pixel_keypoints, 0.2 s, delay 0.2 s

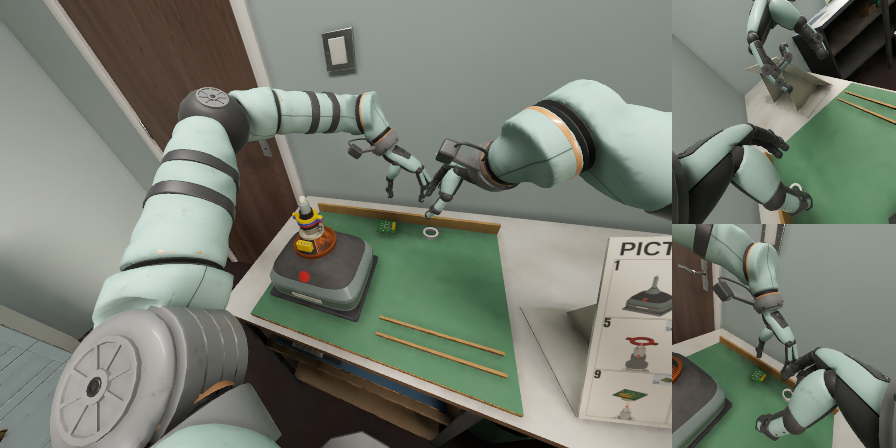R 170 -40 403, -30 62 73, 28 -67 69, 35, tips 13 7 104, 13 72 106, 5 37 61. L 164 -69 529, 12 80 58, -92 -13 36, 57, tips 13 -6 105, 20 -76 105, 5 -75 105. Base. Head 44 32. Camera 1292, -15 -74 -65

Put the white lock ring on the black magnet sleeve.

R628425614569499573570469576t500496500i500503500m500500501 L592412628573474612600476629t500500500i500502500m500501500 B500500500 E500500
